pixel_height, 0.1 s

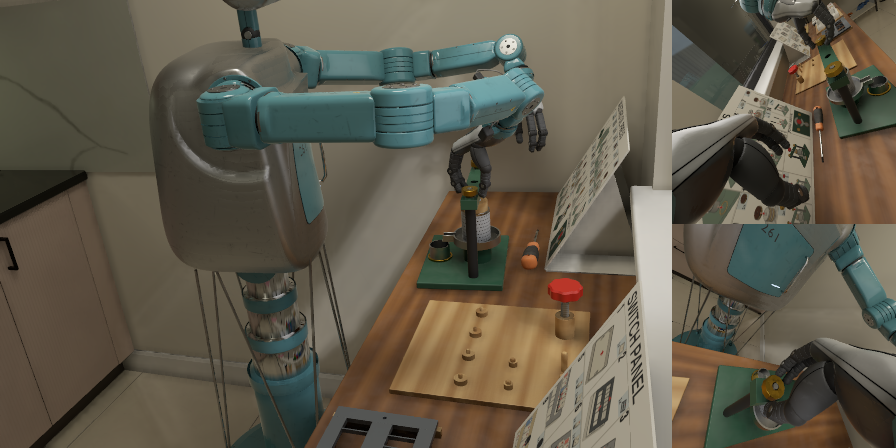R 211 470 1226, 0 100 0, -59 0 81, 38, tips 15 20 125, 24 73 126, 7 73 125. L 394 477 1503, 0 100 0, -23 0 97, 58, tips 15 -10 125, 24 -83 125, 7 -83 126. Base. Camera 680, -5 39 92, 99 12 0

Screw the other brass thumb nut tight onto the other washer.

R469188211500500500499t500500500i500501500m500500500 L526141203500500500501t500500500i500500500m500500500 B500500500
